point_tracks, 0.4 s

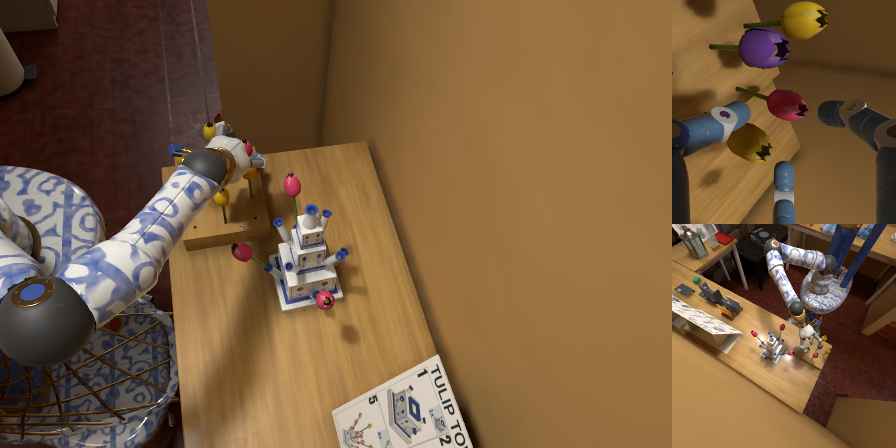R -202 -145 1040, 2 -26 97, 67 -71 -20, 60, tips 0 -38 147, 33 19 147, -33 19 147. Base. Camera 1794, 9 -51 -86
0: (222.5, 160.3, 0.924)
1: (224.1, 166.6, 1.048)
2: (248.7, 137.9, 1.032)
3: (0.000, -0.038, 0.147)
4: (0.033, 0.019, 0.147)
5: (-0.033, 0.019, 0.147)
base: (0.000, 0.000, 0.000)

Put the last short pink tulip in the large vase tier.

0: (223.5, 159.4, 0.933)
1: (225.9, 164.6, 1.056)
2: (248.5, 138.5, 1.041)
3: (0.000, -0.033, 0.147)
4: (0.028, 0.017, 0.147)
5: (-0.028, 0.016, 0.147)
